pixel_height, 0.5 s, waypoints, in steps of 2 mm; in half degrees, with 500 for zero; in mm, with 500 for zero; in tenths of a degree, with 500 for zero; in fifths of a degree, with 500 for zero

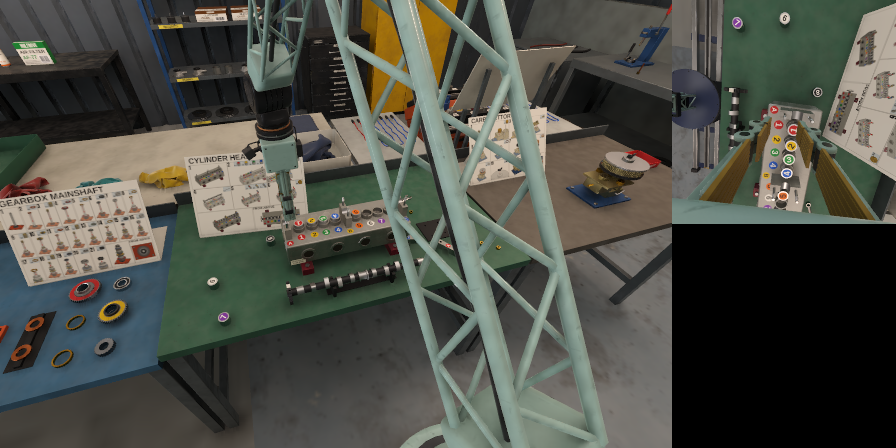R -145 573 686, 2 100 1, -28 -1 96, 48. Base. Head -16 43. Camera 1621, 0 68 73, 100 0 0

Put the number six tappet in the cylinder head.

R234235497499500502500 B500500500
